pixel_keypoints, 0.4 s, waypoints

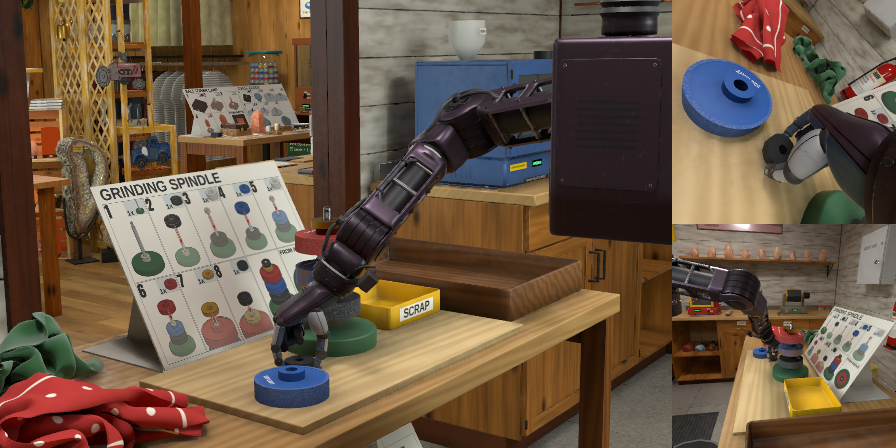R -53 198 1430, 1 99 17, -99 4 -15, 23, tips 14 14 104, 13 62 105, 5 38 52, -8 36 47, -18 35 43. Base. Camera 1325, -2 -99 -17

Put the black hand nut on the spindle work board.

R460581499478703500445705499t500497500i500503500m500500500r500499500l501500500 B500500500
